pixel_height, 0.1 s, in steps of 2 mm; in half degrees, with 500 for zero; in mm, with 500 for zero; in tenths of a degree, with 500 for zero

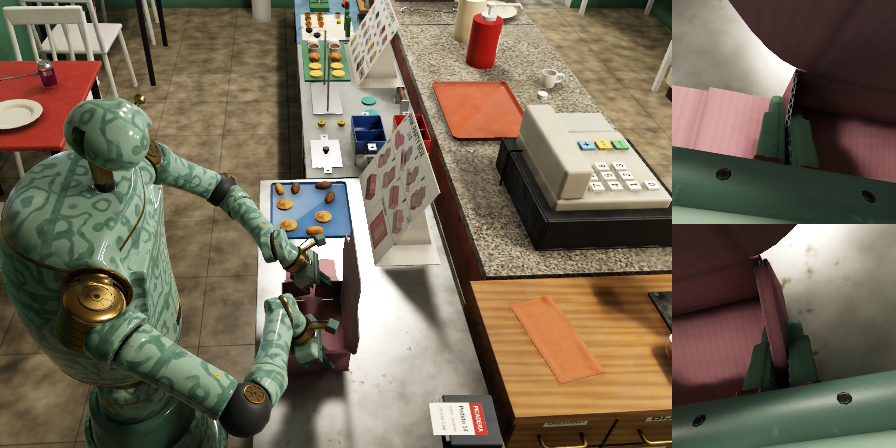R 19 1190 873, 50 87 4, 7 1 -100, 9. L 26 1181 1106, 70 72 3, 5 -1 -100, 2. Base. Camera 2045, 2 66 76, 100 -3 0

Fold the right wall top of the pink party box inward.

R328363425499500501491 L332286430500499498498 B500500500
